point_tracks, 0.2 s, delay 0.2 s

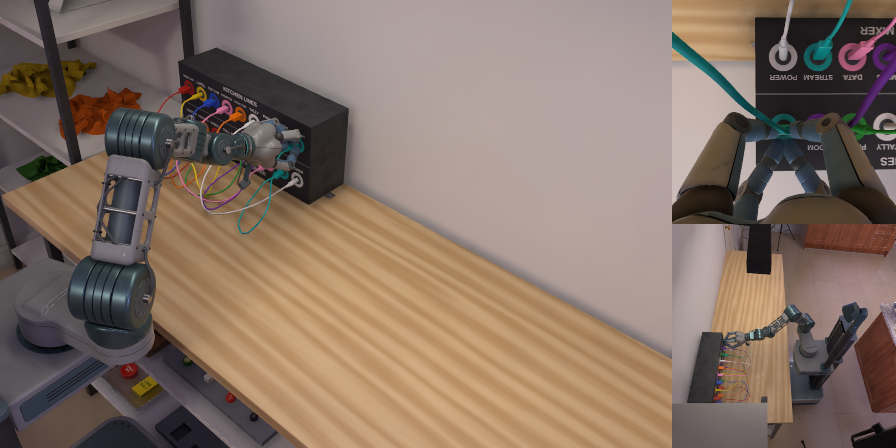R -108 -198 1616, 58 -15 80, -34 -94 8, 9, tips 0 -20 155, 20 0 155, 0 8 150, -9 0 151. Base. Camera 1026, 5 -79 -62
0: (257.2, 144.3, 1.521)
1: (292.7, 147.2, 1.615)
2: (288.6, 136.2, 1.617)
3: (0.000, -0.020, 0.155)
4: (0.020, 0.000, 0.155)
5: (0.000, 0.008, 0.150)
6: (-0.009, 0.000, 0.151)
base: (0.000, 0.000, 0.000)

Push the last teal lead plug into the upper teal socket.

0: (256.4, 145.0, 1.519)
1: (291.3, 146.1, 1.614)
2: (288.5, 138.5, 1.615)
3: (0.000, 0.007, 0.138)
4: (-0.021, -0.001, 0.124)
5: (0.000, -0.018, 0.127)
6: (0.019, 0.000, 0.128)
